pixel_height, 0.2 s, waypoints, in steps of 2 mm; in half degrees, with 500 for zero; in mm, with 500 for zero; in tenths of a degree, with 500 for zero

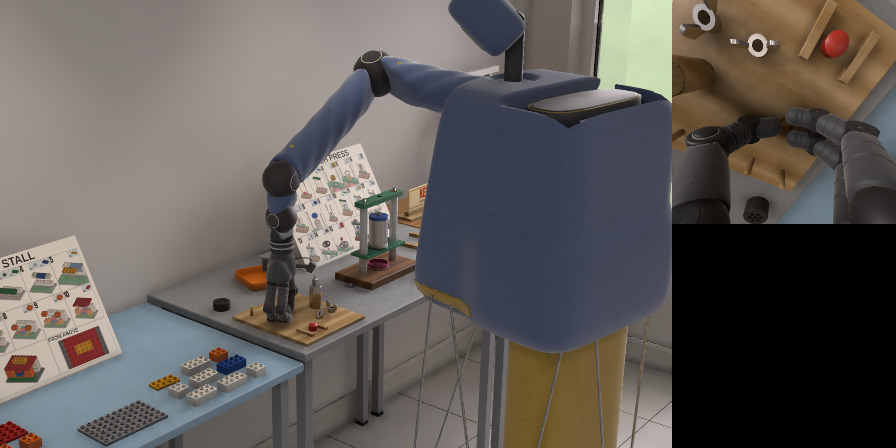R -129 1062 2429, 1 100 0, -27 0 -96, 5, tips 0 -15 159, 15 11 160, -15 14 161. Base. Camera 1815, 0 32 95, 100 0 0

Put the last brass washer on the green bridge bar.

R283317376500500500498t500501499i500500499m500498499 B500500500
